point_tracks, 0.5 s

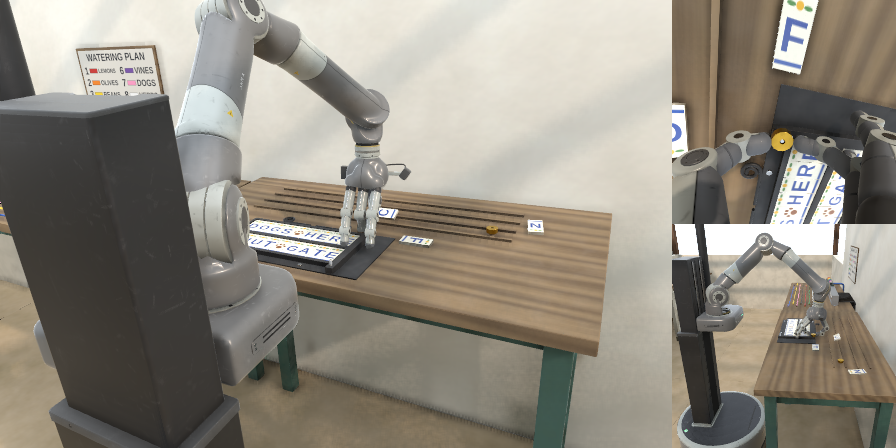R 78 10 1259, 2 96 27, -32 26 -91, 26, tips 0 -28 158, 30 95 176, 0 22 160, -30 95 176. Base. Camera 1382, -6 -92 -38
0: (366.5, 178.7, 1.226)
1: (369.3, 224.5, 1.280)
2: (364.3, 229.7, 1.238)
3: (0.000, -0.028, 0.158)
4: (0.030, 0.095, 0.176)
5: (0.000, 0.022, 0.160)
6: (-0.030, 0.095, 0.176)
base: (0.000, 0.000, 0.000)

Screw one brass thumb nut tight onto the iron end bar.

0: (360.7, 179.3, 1.224)
1: (360.4, 225.8, 1.275)
2: (374.8, 227.7, 1.244)
3: (0.000, -0.026, 0.157)
4: (0.030, 0.120, 0.161)
6: (-0.030, 0.119, 0.162)
